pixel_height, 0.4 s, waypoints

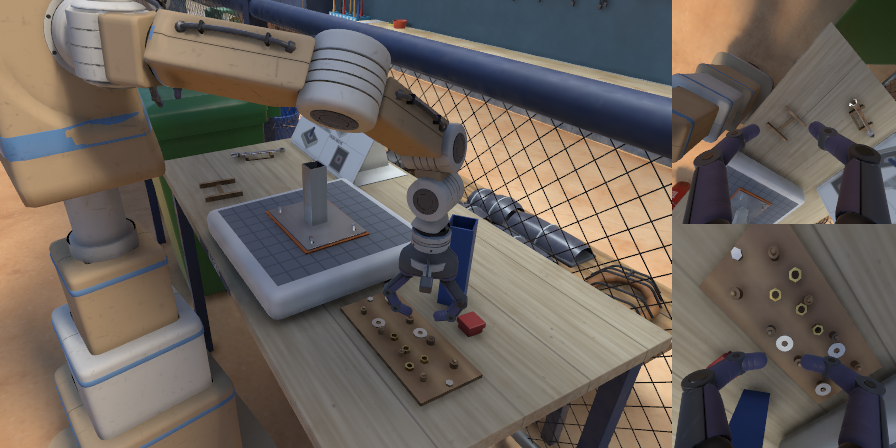R 144 557 650, 0 100 -1, -97 0 25, 34, tips 0 -26 130, 0 25 130. L -431 347 1263, 0 100 0, 31 0 95, 57, tips 0 37 146, 0 -36 146. Base. Camera 599, 0 50 87, 100 1 0

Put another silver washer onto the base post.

R418333007501500500499t500500500i500500500 L168097252500500500500t500500500i500500500
